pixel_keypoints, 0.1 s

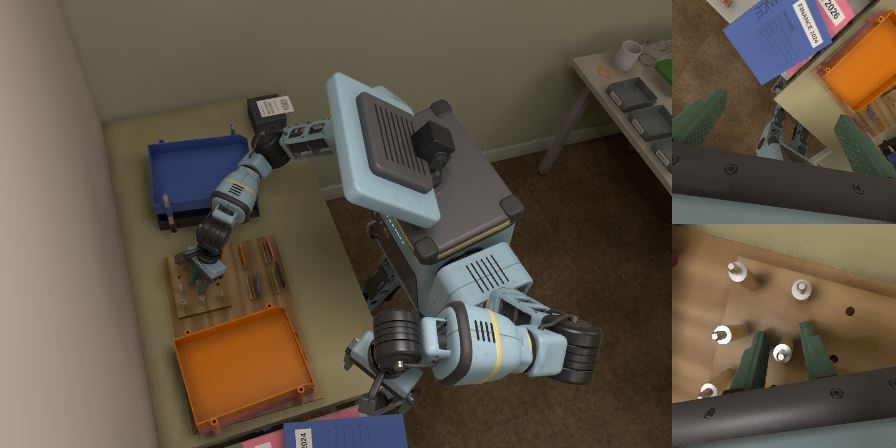R -394 177 1728, -36 73 58, -71 -61 34, 32. L 72 284 1073, -9 55 83, -78 -56 28, 110. Base. Camera 1611, 8 -55 -83

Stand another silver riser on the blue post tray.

R371548502367601502356583502 L550702500 B500500500
